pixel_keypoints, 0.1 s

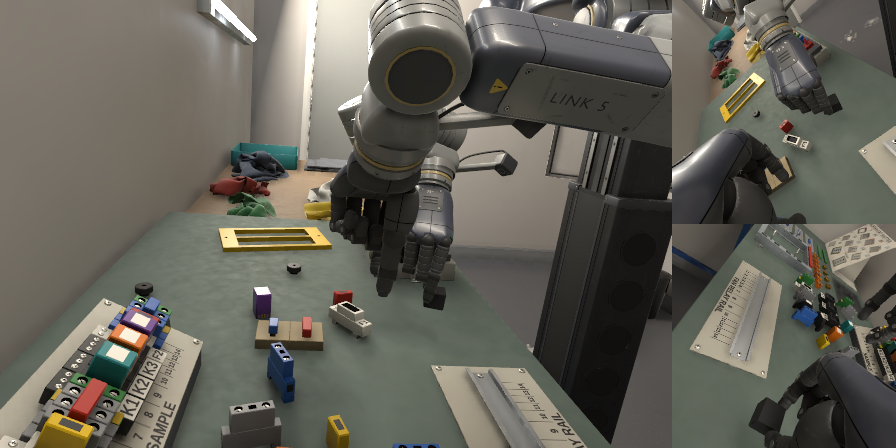R 128 88 654, -8 96 28, -19 26 -95, 11, tips 15 28 124, 15 65 125, 6 44 71, -10 40 63, -21 39 57. L 45 49 484, -8 96 28, 6 28 -96, 21, tips 15 -21 124, 15 -72 126, 6 -43 74, -10 -40 66, -21 -39 60. Base. Camera 1179, 8 -96 -28

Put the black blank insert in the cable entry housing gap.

R598434549586552539587559556t502522493i504479493m500500497r500500498l501501498 L556395501546579505540559496t500500500i500500500m500500500r500500500l500500500 B500500500
